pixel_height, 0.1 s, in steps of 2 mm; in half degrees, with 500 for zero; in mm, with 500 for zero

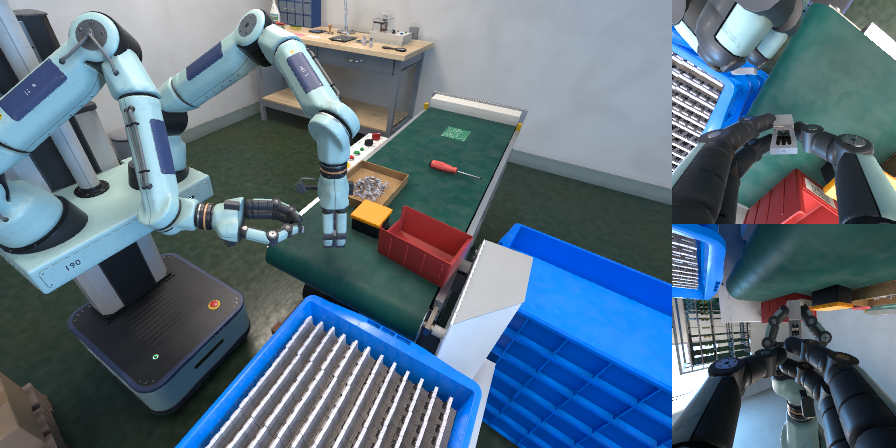R -83 480 575, 98 16 8, -6 -10 99, 0, tips 0 -8 176, 15 9 179, -15 5 176. L 9 536 604, 2 100 -4, -8 4 100, 17, tips 0 20 176, 15 -19 178, -15 -20 178. Camera 1381, 2 64 77, 100 -3 0

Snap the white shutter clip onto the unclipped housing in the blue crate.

R304214455496496504500t500506497i500492497m500498499 L332235422500500500485t500477489i500517493m500517494
